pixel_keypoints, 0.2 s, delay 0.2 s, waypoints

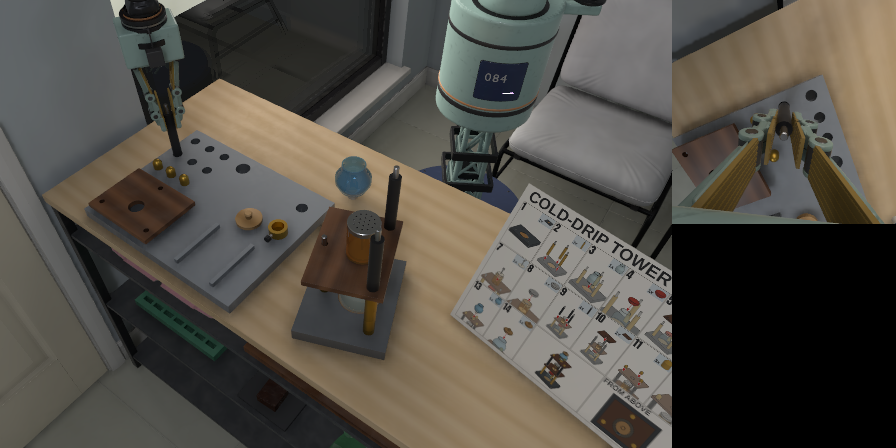R -387 -246 1322, -1 67 74, 92 -28 27, 20. Base. Camera 1774, 1 -67 -74

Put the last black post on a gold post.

R323253462329325467339322463 B500500500
